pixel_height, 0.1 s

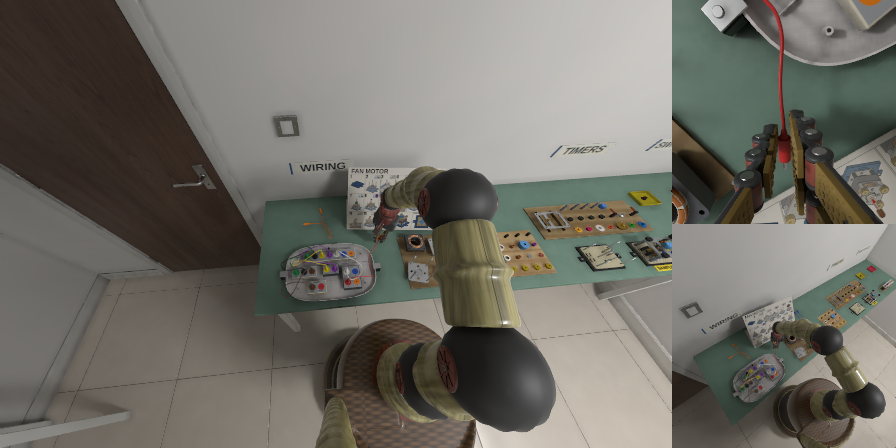R 197 869 503, 0 100 0, -84 0 54, 11. Base. Camera 932, 0 83 55, 100 0 0

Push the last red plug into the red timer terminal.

R378236084498505502498 B500500500
